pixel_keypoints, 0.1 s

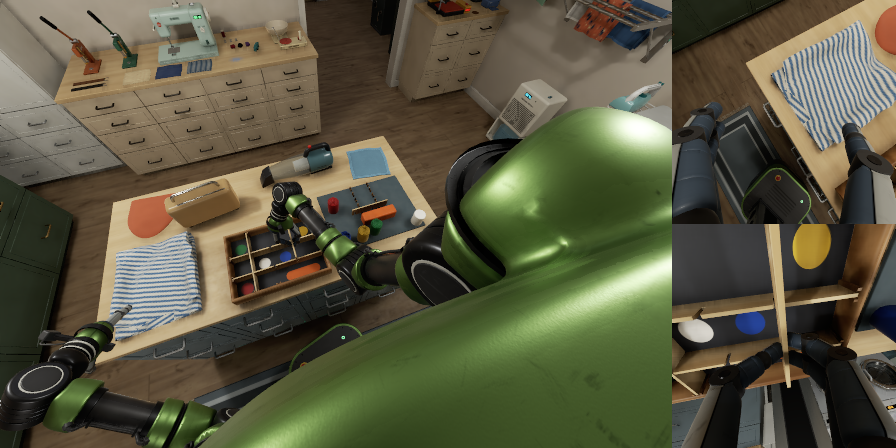R -174 72 923, 22 65 73, 93 -37 5, 0, tips 0 -7 144, 12 8 146, -12 8 145. L -602 298 621, -48 29 82, 29 -84 47, 126, tips 0 75 145, 12 -74 147, -12 -74 147. Base. Head -34 60. Camera 933, 0 -49 -87

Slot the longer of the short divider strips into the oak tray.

R443498510t500522487i500481490m500480489 L255675500 B500500500 E500500
